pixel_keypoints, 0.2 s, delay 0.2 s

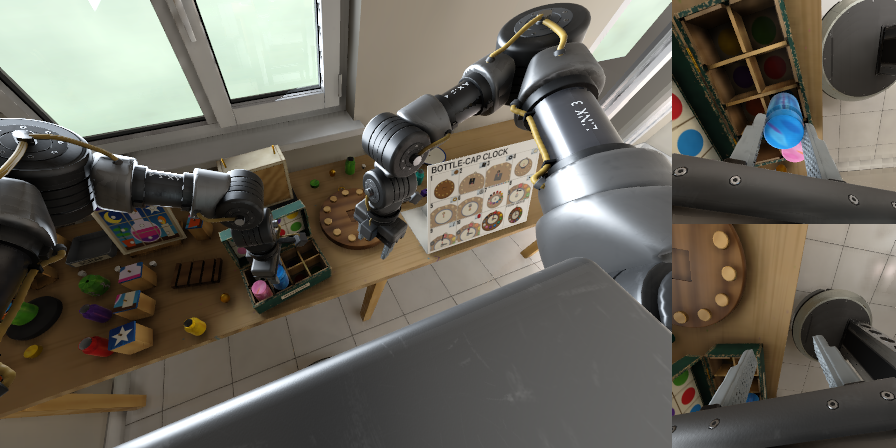R 94 50 606, -1 59 81, 67 60 -43, 66. L -161 128 652, 1 58 81, 0 81 -58, 41. Base. Head -20 54. Camera 732, 0 -58 -81

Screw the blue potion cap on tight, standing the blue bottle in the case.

R544484501 L433549558441591555444566544 B500500500 E501500
